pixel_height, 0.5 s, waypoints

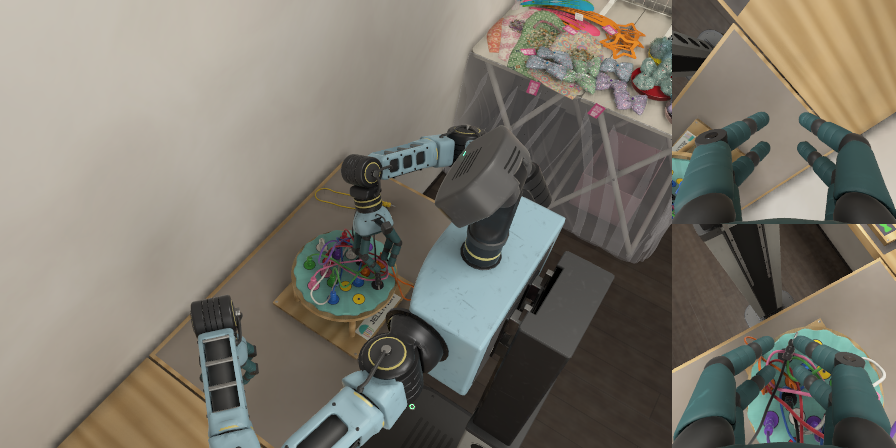R 105 1149 787, 21 87 -45, -91 0 -42, 19, tips 19 -17 131, 19 17 131, -19 18 131, -19 -17 131. L -201 1130 508, 0 100 0, -98 0 -19, 30, tips 18 23 131, 19 -23 131, -19 -23 131, -19 23 131. Base. Camera 1360, 0 79 61, 100 0 0

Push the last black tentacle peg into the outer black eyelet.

R379278187510541503501t500501500i500500500m500500500r500500500 L230372230t500500500i500500500m500500500r500500500 B500500500
